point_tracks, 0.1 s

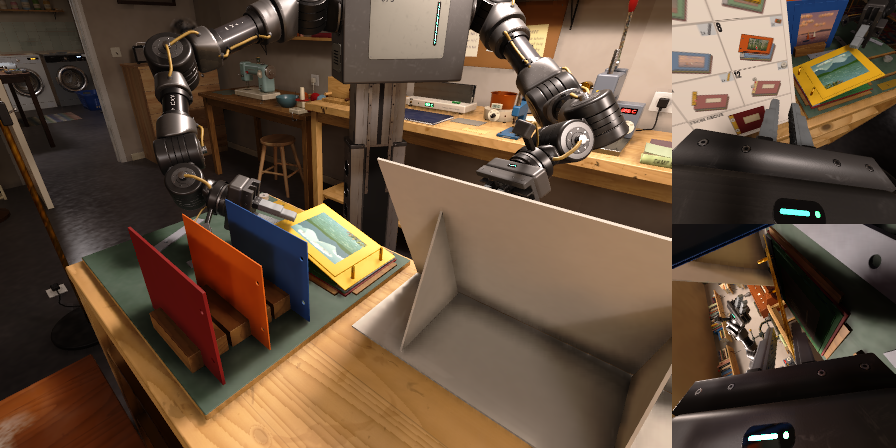R -94 -4 706, 94 33 1, -27 74 62, 22. L 225 -18 609, -80 59 -8, -32 -32 89, 15. Base. Camera 413, 0 -88 -48
0: (229.5, 200.8, 0.704)
1: (289.3, 212.8, 0.693)
2: (285.3, 228.7, 0.719)
10: (521.2, 171.6, 0.619)
11: (460.8, 209.3, 0.625)
12: (474.1, 215.4, 0.594)
base: (0.000, 0.000, 0.000)

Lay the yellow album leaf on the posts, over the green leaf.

0: (232.2, 197.6, 0.710)
1: (291.3, 212.0, 0.696)
2: (284.2, 232.1, 0.728)
10: (521.2, 171.5, 0.619)
11: (460.8, 209.2, 0.625)
12: (474.1, 215.3, 0.594)
